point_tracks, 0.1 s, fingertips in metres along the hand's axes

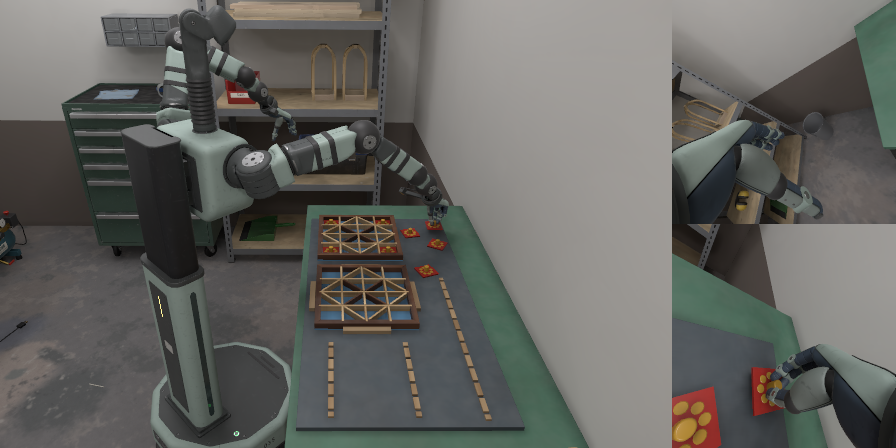R 334 -9 1644, 0 87 50, 69 -36 62, 7, tips 13 29 105, 21 48 105, 5 48 106, -8 34 50. L -192 -327 1790, -1 88 48, -70 34 -63, 81, tips 13 10 103, 18 -89 104, 3 -89 105, -11 -90 102. Base. Camera 834, 1 -88 -48
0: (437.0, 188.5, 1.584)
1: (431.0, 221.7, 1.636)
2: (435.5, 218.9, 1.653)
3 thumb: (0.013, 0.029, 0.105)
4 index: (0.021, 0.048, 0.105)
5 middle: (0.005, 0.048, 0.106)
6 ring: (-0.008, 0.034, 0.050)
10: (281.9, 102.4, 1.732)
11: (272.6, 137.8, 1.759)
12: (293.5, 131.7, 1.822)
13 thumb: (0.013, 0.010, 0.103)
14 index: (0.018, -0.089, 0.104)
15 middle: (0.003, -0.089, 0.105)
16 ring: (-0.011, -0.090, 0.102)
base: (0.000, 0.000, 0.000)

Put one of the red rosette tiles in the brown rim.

0: (435.6, 185.6, 1.558)
1: (429.7, 219.1, 1.612)
2: (433.1, 217.0, 1.625)
3 thumb: (0.014, 0.037, 0.102)
4 index: (0.019, 0.045, 0.104)
5 middle: (0.005, 0.045, 0.104)
10: (281.8, 102.4, 1.732)
11: (272.6, 137.7, 1.759)
12: (293.5, 131.7, 1.822)
